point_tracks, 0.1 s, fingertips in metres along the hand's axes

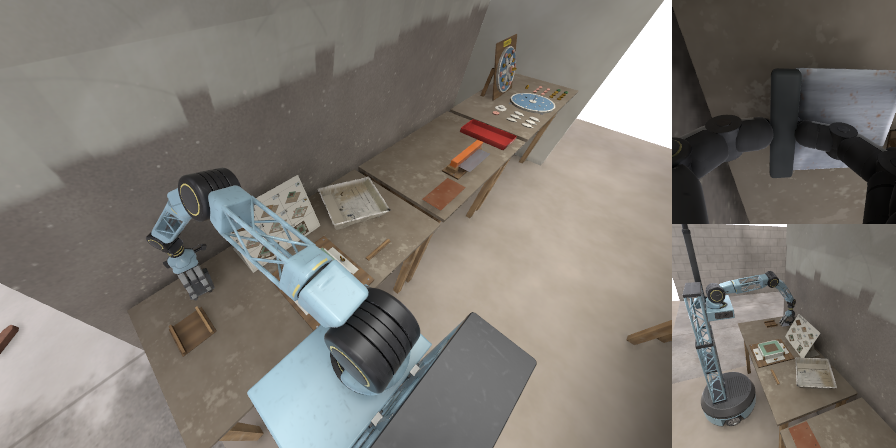R -628 230 1157, 3 67 74, 56 61 -57, 17, tips 0 -21 157, 30 103 173, 0 19 160, -30 107 170. Base. Head -43 50. Camera 1082, 0 -64 -77
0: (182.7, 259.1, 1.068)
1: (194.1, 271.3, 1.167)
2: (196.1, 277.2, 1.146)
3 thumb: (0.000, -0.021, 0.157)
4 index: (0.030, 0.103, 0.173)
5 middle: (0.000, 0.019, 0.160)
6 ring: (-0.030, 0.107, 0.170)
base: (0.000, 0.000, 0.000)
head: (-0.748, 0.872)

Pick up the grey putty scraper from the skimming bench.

0: (175.8, 255.7, 1.012)
1: (189.0, 270.1, 1.107)
2: (190.2, 273.8, 1.094)
3 thumb: (0.000, -0.015, 0.155)
4 index: (0.030, 0.096, 0.176)
5 middle: (0.000, 0.007, 0.154)
6 ring: (-0.030, 0.102, 0.173)
